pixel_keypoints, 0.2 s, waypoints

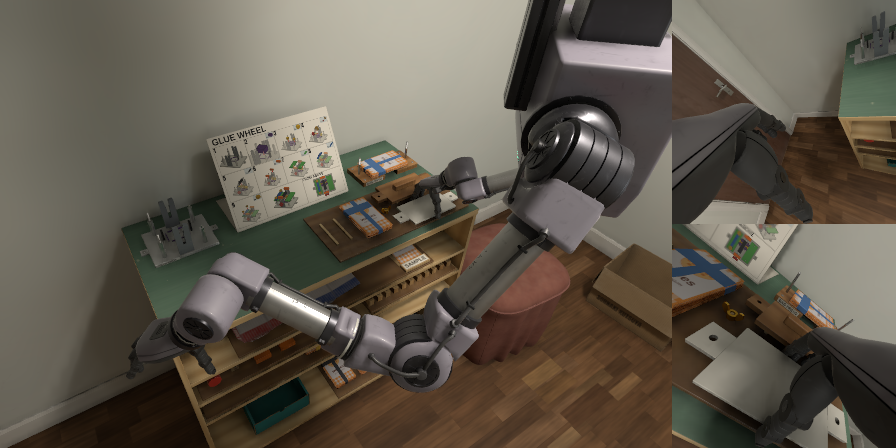R 301 -61 1496, -1 76 65, -53 -56 64, 96, tips 15 -12 123, 26 104 125, 5 107 125, -16 107 122, -40 102 103. L -275 240 787, -1 76 65, 96 18 -20, 96, tips 15 12 123, 26 -105 124, 5 -106 125, -16 -106 122, -40 -102 103. Base. Camera 954, 1 -76 -65

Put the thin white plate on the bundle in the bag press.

R594427501600485500577458500t500506502i500499500m500498500r500499500l500499500 L327639500 B500500500
